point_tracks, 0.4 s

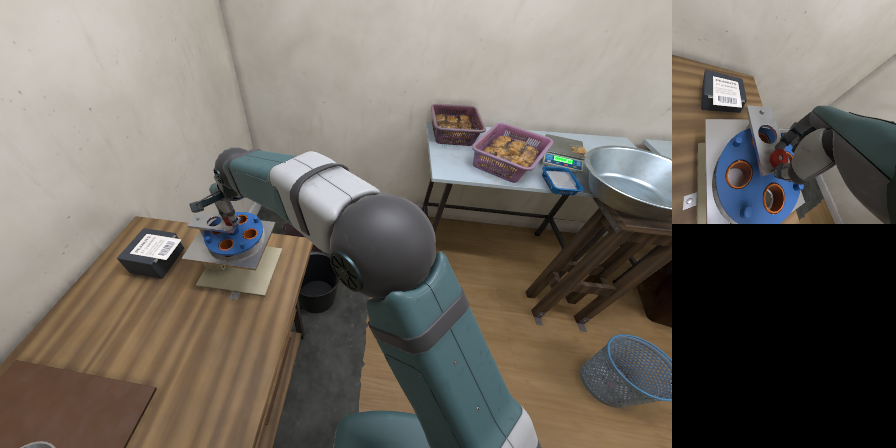R -270 -13 731, -7 73 68, -56 -60 58, 8, tips 4 30 124, 19 61 125, 7 45 77. Base. Camera 729, 0 -69 -72
0: (217.3, 178.0, 0.649)
1: (228.9, 221.3, 0.723)
2: (225.0, 214.7, 0.739)
3: (0.004, 0.030, 0.124)
4: (0.019, 0.061, 0.125)
5: (0.007, 0.045, 0.077)
base: (0.000, 0.000, 0.000)

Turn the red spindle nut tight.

0: (218.4, 177.2, 0.650)
1: (230.4, 221.9, 0.721)
2: (225.3, 213.0, 0.742)
3: (0.017, 0.024, 0.125)
4: (0.014, 0.070, 0.126)
